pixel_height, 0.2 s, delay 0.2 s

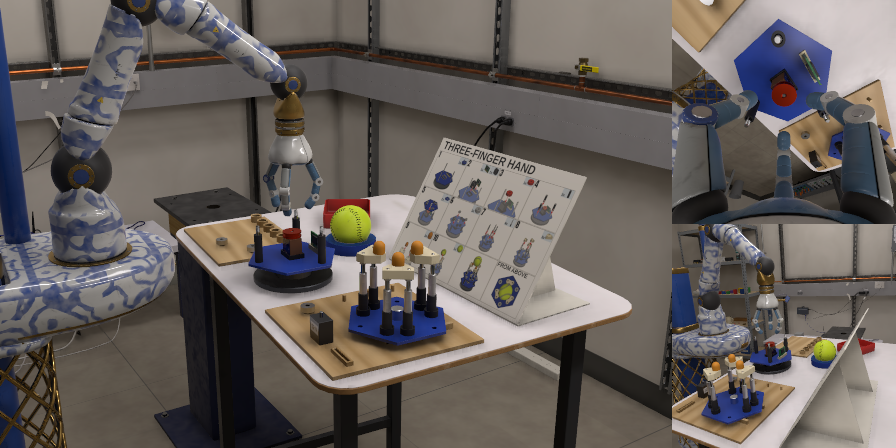R -98 482 1615, -1 100 -1, 78 0 -63, 61, tips 0 -42 147, 32 18 147, -32 18 147. Base. Camera 650, 0 31 95, 100 1 0

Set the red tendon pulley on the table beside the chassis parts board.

R291206161500500500494t500506500i499500500m501500500 B500500500
